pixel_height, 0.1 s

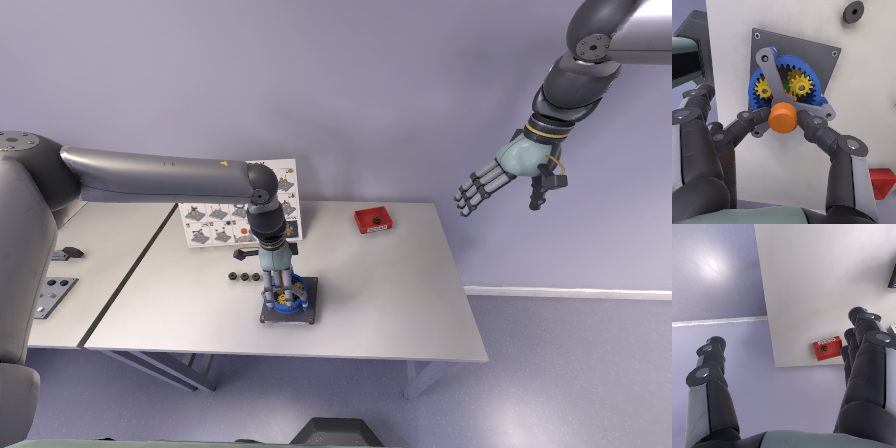R 337 347 384, 0 100 0, -100 0 2, 126, tips 0 -75 145, 23 74 147, 0 74 147, -23 74 147. L -146 598 361, 0 100 -4, -9 4 100, 24, tips 0 21 144, 23 -77 145, 0 -21 146, -23 -78 145. Base. Camera 744, 0 73 68, 100 0 0

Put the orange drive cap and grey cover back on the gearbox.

R499202396i500500500m500500500 L282277140500494500485t500483493i500499500m500528488r500501500 B500500500
